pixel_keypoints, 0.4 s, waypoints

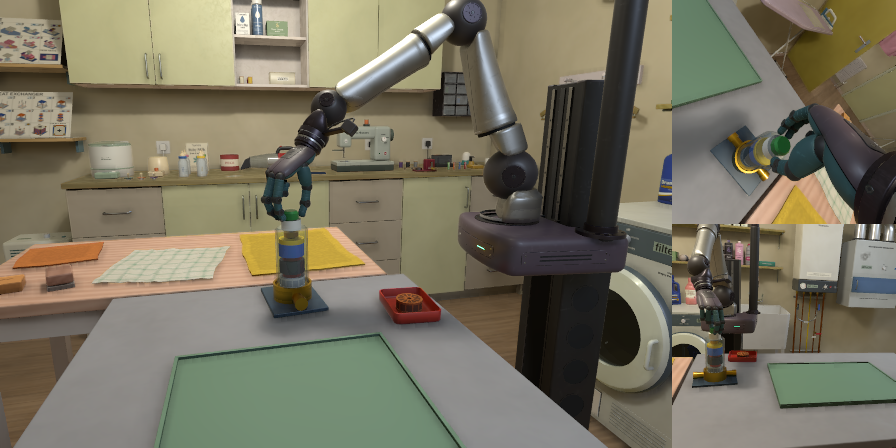R -92 -23 884, 1 97 24, -77 16 -61, 38, tips 15 20 124, 24 73 125, 6 73 125, -10 41 66, -21 39 59. Base. Camera 1187, 0 -97 -22

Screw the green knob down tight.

R452392501454477514453485484t500500500i500500500m500499500r500500500l499500500
